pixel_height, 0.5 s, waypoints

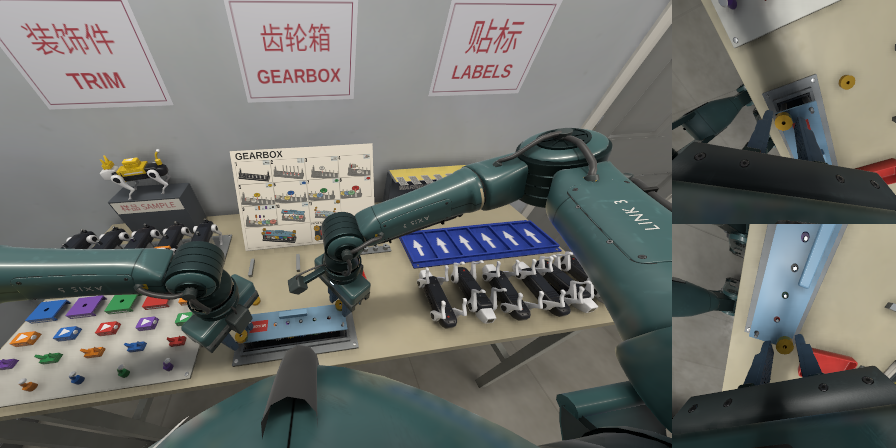R 9 458 249, 0 100 0, -65 0 76, 31. L -190 458 184, -1 100 0, 43 1 90, 31. Base. Head -8 42. Camera 539, 0 67 74, 100 0 0

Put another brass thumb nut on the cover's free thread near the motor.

R376285148500500500500 L236317111500452500506 B500500500 E500499
